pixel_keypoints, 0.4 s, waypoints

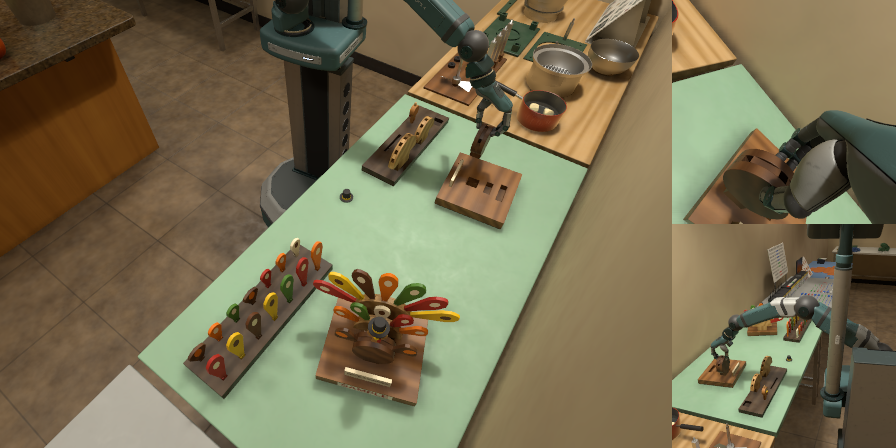R 437 -277 1157, -8 66 75, 85 44 -29, 27, tips 16 24 124, 21 66 125, 4 66 125. Base. Camera 920, 1 -60 -80

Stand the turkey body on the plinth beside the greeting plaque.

R666299499644352498654359501t501519495i500489497m500493498 B567501521
